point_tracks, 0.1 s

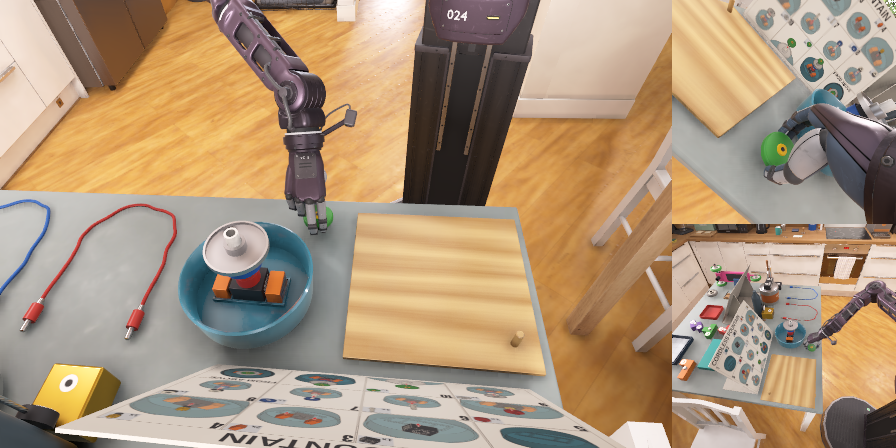R -29 -16 724, 6 64 76, 2 76 -65, 45, tips 12 11 104, 20 68 105, 5 69 105, -8 33 52, -17 33 47. Base. Camera 1433, -6 -64 -76
0: (310.2, 161.0, 0.632)
1: (318.0, 199.9, 0.745)
2: (317.8, 228.4, 0.703)
3: (0.012, 0.011, 0.104)
4: (0.020, 0.068, 0.105)
5: (0.005, 0.069, 0.105)
6: (-0.008, 0.033, 0.052)
7: (-0.017, 0.033, 0.047)
base: (0.000, 0.000, 0.000)

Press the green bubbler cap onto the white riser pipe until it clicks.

0: (302.9, 146.6, 0.601)
1: (312.1, 192.6, 0.709)
2: (311.7, 215.1, 0.677)
3: (0.014, 0.029, 0.101)
4: (0.019, 0.059, 0.104)
5: (0.005, 0.060, 0.103)
6: (-0.008, 0.033, 0.051)
7: (-0.017, 0.033, 0.046)
